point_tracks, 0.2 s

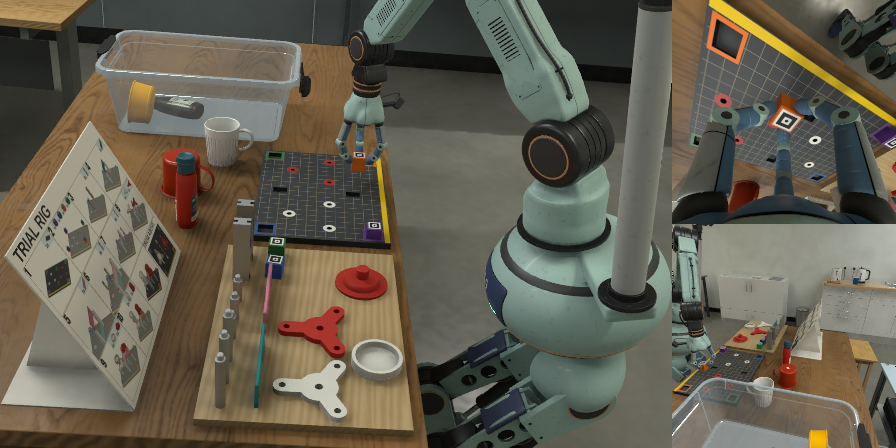R 52 -152 1763, -8 86 51, 1 51 -86, 27, tips 0 -17 146, 20 12 146, -21 11 146. Base. Camera 862, 8 -85 -52
0: (363.9, 104.6, 1.702)
1: (358.0, 150.3, 1.783)
2: (358.8, 159.5, 1.743)
3: (0.000, -0.017, 0.146)
4: (0.020, 0.012, 0.146)
5: (-0.021, 0.011, 0.146)
base: (0.000, 0.000, 0.000)

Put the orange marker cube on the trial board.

0: (368.4, 96.9, 1.746)
1: (362.7, 142.9, 1.822)
2: (363.3, 149.0, 1.794)
3: (0.000, -0.010, 0.143)
4: (0.004, 0.006, 0.139)
5: (-0.006, 0.006, 0.140)
